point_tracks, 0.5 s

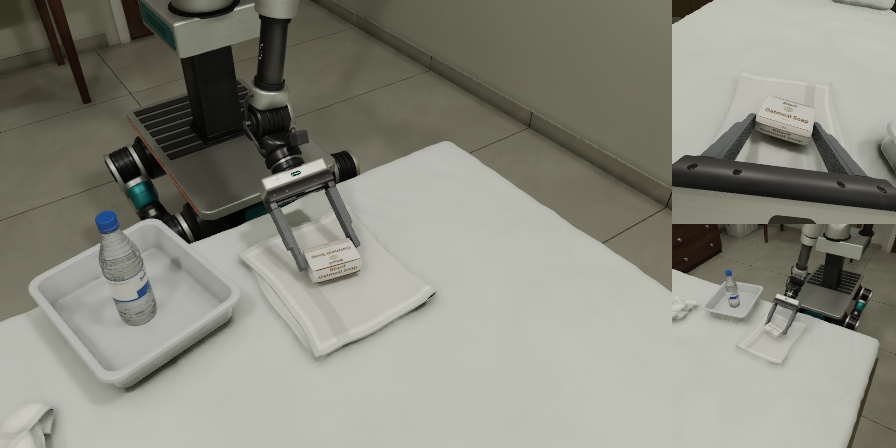R -14 52 1118, 43 89 -15, -86 35 -37, 96. Camera 1304, -3 -76 -65
0: (299.2, 192.6, 1.136)
1: (354.7, 240.1, 1.139)
2: (298.5, 263.9, 1.097)

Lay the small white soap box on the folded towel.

0: (298.9, 197.3, 1.145)
1: (353.4, 244.7, 1.148)
2: (298.6, 267.9, 1.106)
